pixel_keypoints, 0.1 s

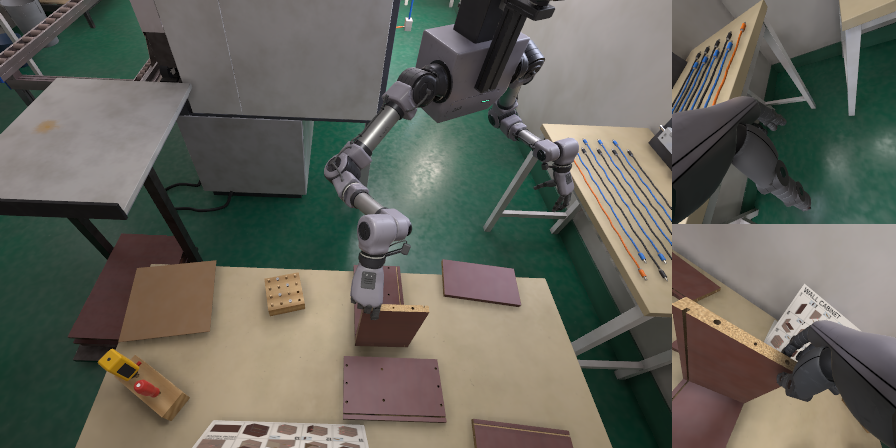R 91 217 887, -3 61 79, -12 78 -61, 0, tips 13 43 121, 22 68 124, 5 45 62, -12 43 55, -28 39 51. L 881 -107 1414, -15 45 88, -53 -79 32, 96, tips 15 12 123, 26 -103 125, 5 -106 125, -16 -106 122, -40 -102 103. Base. Camera 1855, 3 -61 -79

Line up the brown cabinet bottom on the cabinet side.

R539589494533615495533626495t510540470i495441455m500500500r500499500l500499501 L729436500t500500500i500498499m500500500r500500500l500500500 B500500500
